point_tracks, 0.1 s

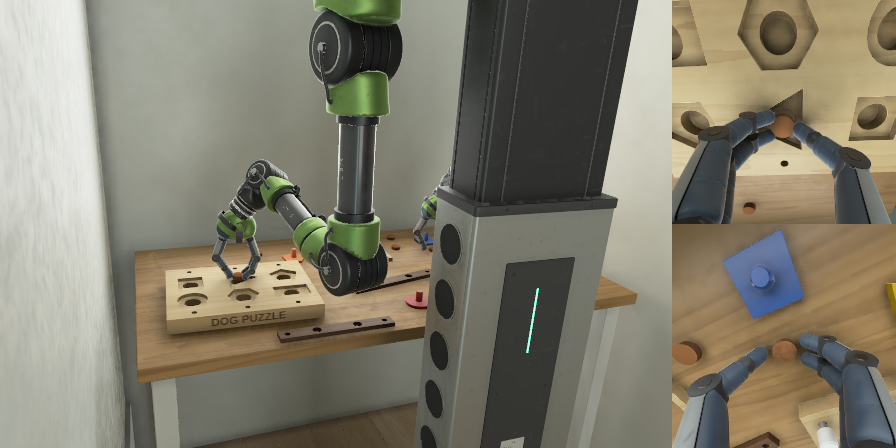R 290 65 1604, -4 95 31, 100 3 2, 35, tips 0 -27 145, 12 25 147, -12 25 147. L -234 114 1277, -4 95 31, -99 2 -17, 18, tips 0 18 145, 12 -18 147, -12 -16 146. Base. Camera 563, 4 -95 -31
0: (436.0, 206.1, 1.567)
1: (423.1, 244.5, 1.604)
2: (441.5, 245.0, 1.605)
3: (0.000, -0.027, 0.145)
4: (0.012, 0.025, 0.147)
5: (-0.012, 0.025, 0.147)
10: (235.2, 222.9, 1.240)
11: (228.1, 271.2, 1.274)
12: (244.5, 270.7, 1.280)
13: (0.000, 0.018, 0.145)
14: (0.012, -0.018, 0.147)
15: (-0.012, -0.016, 0.146)
base: (0.000, 0.000, 0.000)

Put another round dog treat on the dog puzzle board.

0: (436.1, 206.2, 1.568)
1: (423.9, 244.7, 1.604)
2: (440.7, 245.2, 1.605)
3: (0.000, -0.023, 0.145)
4: (0.012, 0.020, 0.147)
5: (-0.012, 0.020, 0.147)
10: (235.1, 223.2, 1.239)
11: (231.1, 271.4, 1.274)
12: (241.3, 271.1, 1.279)
13: (0.000, 0.012, 0.143)
14: (0.012, -0.013, 0.146)
15: (-0.012, -0.011, 0.145)
base: (0.000, 0.000, -0.001)
